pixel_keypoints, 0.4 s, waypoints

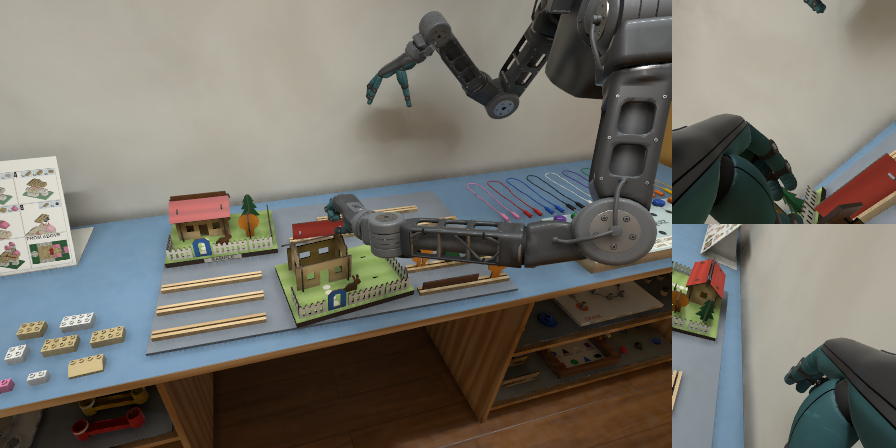R 159 -366 1149, 0 82 57, -96 -15 22, 96, tips 15 -12 123, 21 106 124, 4 106 125, -13 107 122. L 1 -3 941, -43 38 82, 27 92 -29, 20, tips 15 -29 124, 24 -65 125, 6 -64 125, -10 -40 67. Base. Camera 705, 0 -82 -57

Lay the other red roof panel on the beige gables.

R555252500 L527423625517485586512473596t500500500i500500500m499500500r500500500 B500500500
